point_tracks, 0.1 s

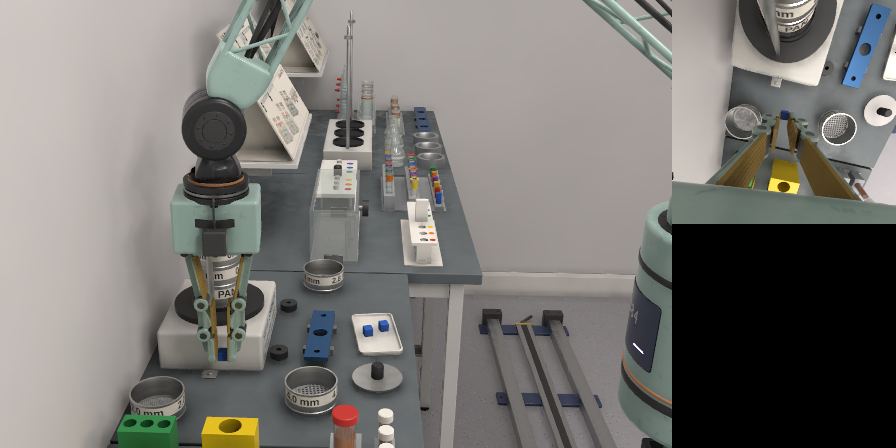R -169 178 1177, -2 93 38, 100 0 6, 15. Camera 703, 0 -93 -37
0: (218.6, 269.8, 1.132)
1: (209.6, 342.6, 1.176)
2: (233.3, 342.4, 1.178)

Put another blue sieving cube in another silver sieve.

0: (186.2, 279.9, 1.112)
1: (177.1, 353.8, 1.155)
2: (197.4, 354.4, 1.156)
